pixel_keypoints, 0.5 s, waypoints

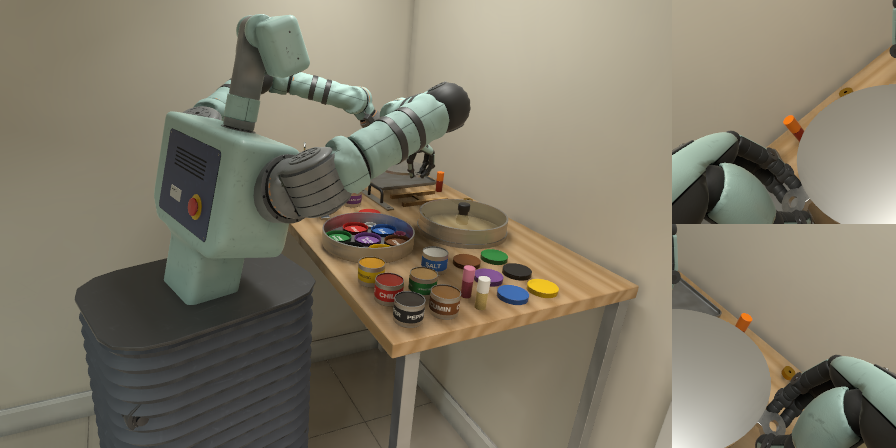R 223 -138 1384, -9 84 53, 92 -13 36, 15, tips 13 24 105, 20 52 105, 5 52 105. L 161 -195 1521, 5 97 23, -92 13 -36, 15, tips 13 -24 104, 20 -52 105, 5 -52 105. Base. Camera 503, 3 -92 -38

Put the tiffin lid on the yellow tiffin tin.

R563317468552383471559383467t501509498i499495499m500495498 L528300470526364473534363470t501491497i500503499m500504499 B500500500
